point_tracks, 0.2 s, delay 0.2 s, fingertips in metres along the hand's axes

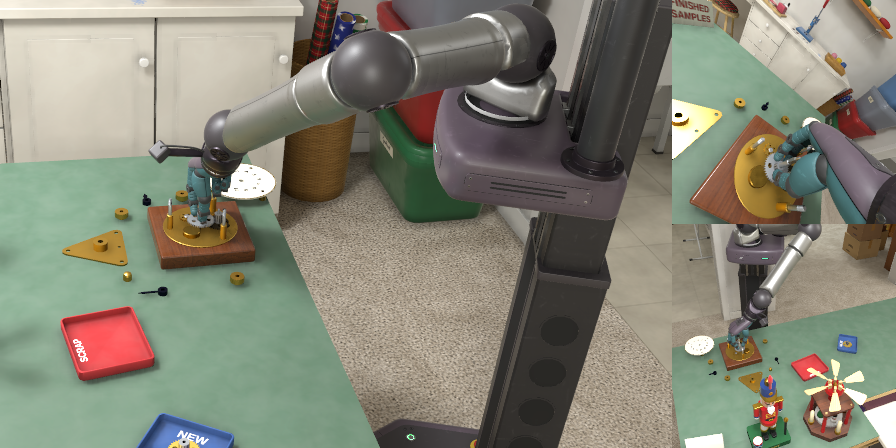R -231 -22 1697, -10 84 54, -30 -54 79, 11, tips 15 33 124, 24 58 126, 6 60 125, -10 40 66, -22 39 60. Base. Camera 977, 11 -84 -54
0: (202.3, 148.7, 1.632)
1: (201.7, 215.1, 1.685)
2: (198.3, 205.6, 1.709)
3 thumb: (0.015, 0.033, 0.124)
4 index: (0.024, 0.058, 0.126)
5 middle: (0.006, 0.060, 0.125)
6 ring: (-0.010, 0.040, 0.066)
7 little: (-0.022, 0.039, 0.060)
base: (0.000, 0.000, 0.000)

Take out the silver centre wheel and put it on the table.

0: (202.2, 148.5, 1.632)
1: (201.1, 213.3, 1.689)
2: (198.8, 207.1, 1.704)
3 thumb: (0.016, 0.041, 0.123)
4 index: (0.023, 0.051, 0.124)
5 middle: (0.006, 0.055, 0.124)
6 ring: (-0.010, 0.040, 0.065)
7 little: (-0.021, 0.040, 0.059)
